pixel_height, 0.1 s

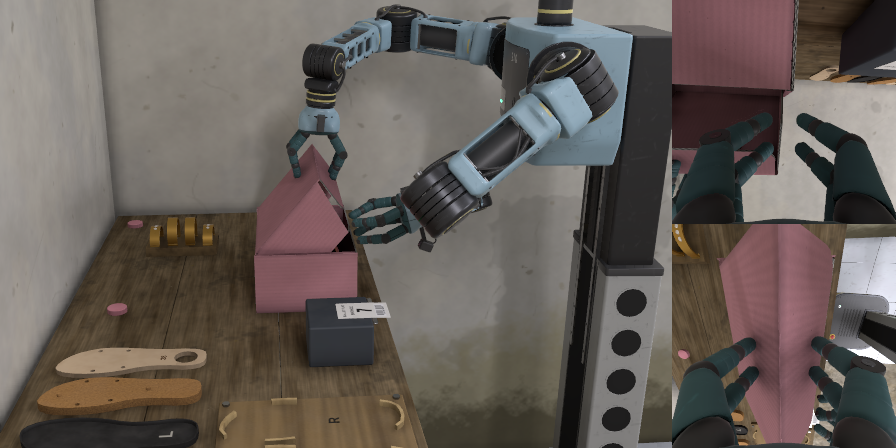R -43 440 1590, -9 100 -1, 99 9 9, 57, tips 18 -37 131, 19 36 131, -19 36 131, -19 -37 131. L 46 506 1427, -96 27 -10, 12 4 -99, 24, tips 18 20 131, 19 -20 131, -19 -20 131, -19 20 131. Base. Camera 677, 0 33 94, 100 0 0

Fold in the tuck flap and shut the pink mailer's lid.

R313169236500500500498t500500500i500498500m500497500r500500500 L364233175484503501501i500500500m500500500r500501500 B500500500
